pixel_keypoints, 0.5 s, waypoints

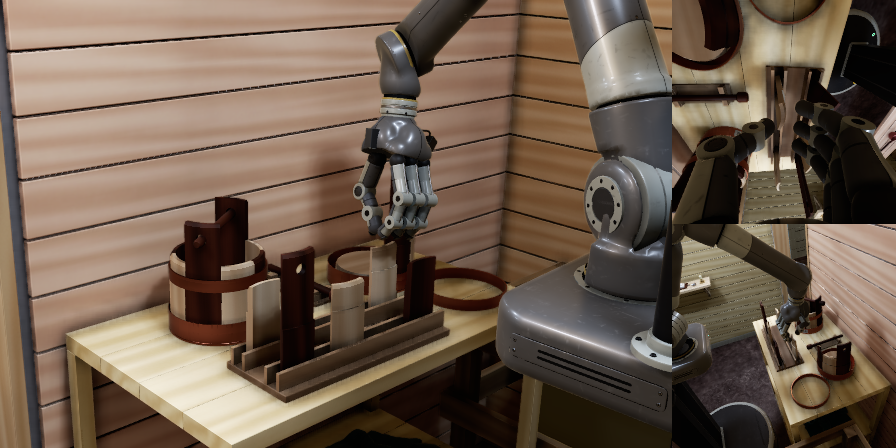R 84 -1 1476, -10 99 8, 69 13 -72, 25, tips 0 -25 176, 30 23 178, 0 23 178, -30 23 178. Base. Camera 630, 2 -95 -31

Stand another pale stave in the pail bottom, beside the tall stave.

R556389497538495498561501495t500500500i500500500m500500500r500500500 B500500500
